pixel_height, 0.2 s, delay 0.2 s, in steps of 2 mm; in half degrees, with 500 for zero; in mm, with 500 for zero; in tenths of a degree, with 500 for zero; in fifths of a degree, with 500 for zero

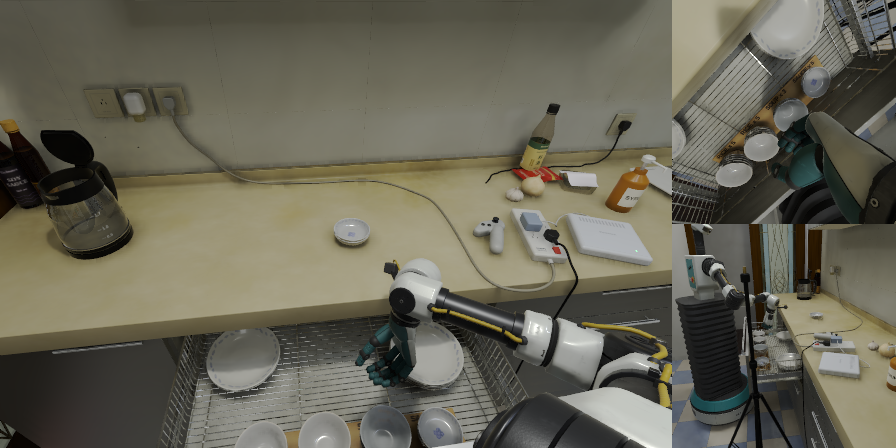R 72 652 357, -75 57 -34, 61 79 -4, 25, tips 15 27 124, 21 67 125, 4 67 125, -12 68 122, -27 70 109. Base. Head -38 37. Camera 1487, 1 62 79, 100 -1 0

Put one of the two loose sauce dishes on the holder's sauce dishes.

R354315447504529488500t500500500i500500500l500500500 B500500500
